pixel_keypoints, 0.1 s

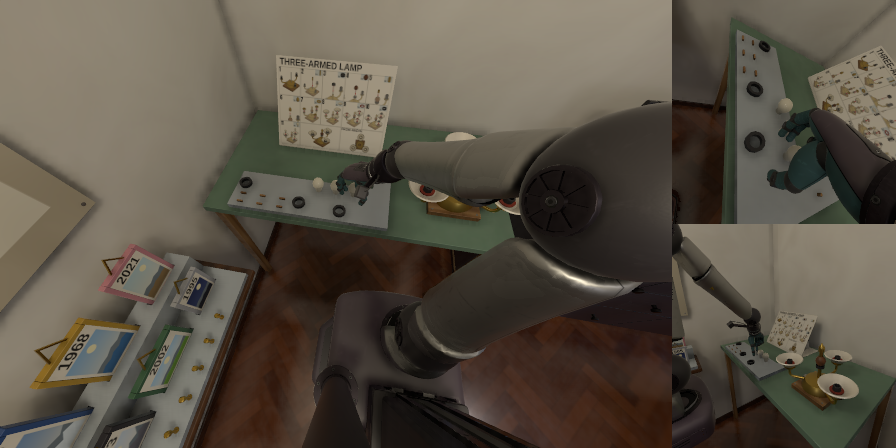R 49 -86 675, 0 50 87, -73 -59 34, 53, tips 15 13 124, 24 80 125, 6 81 125, -10 41 66, -22 39 60. Base. Camera 1427, 0 -50 -87

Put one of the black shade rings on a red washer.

R505425539514475534493456532t500500500i500500500m500500500r500500499l500500499 B500500500
